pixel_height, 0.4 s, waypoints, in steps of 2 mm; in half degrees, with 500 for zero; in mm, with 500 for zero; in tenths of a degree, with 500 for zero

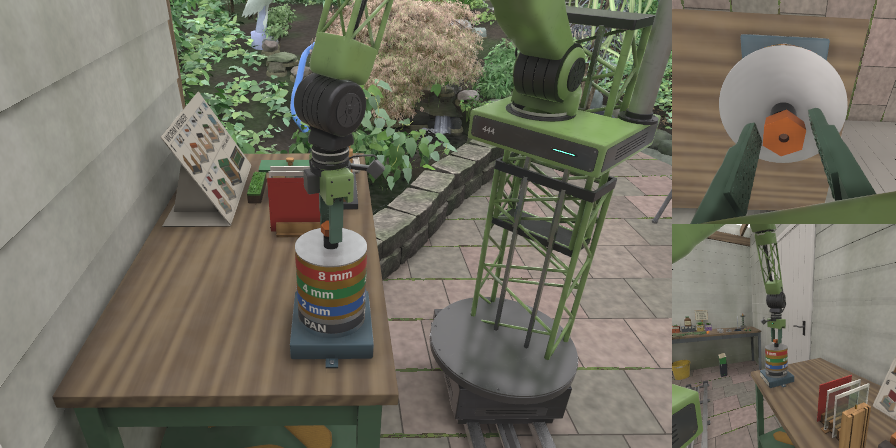R -10 484 807, 0 100 0, 30 0 -95, 47. Base. Camera 1499, 0 50 87, 100 0 0

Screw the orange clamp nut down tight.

R330232508500424500500 B500500500
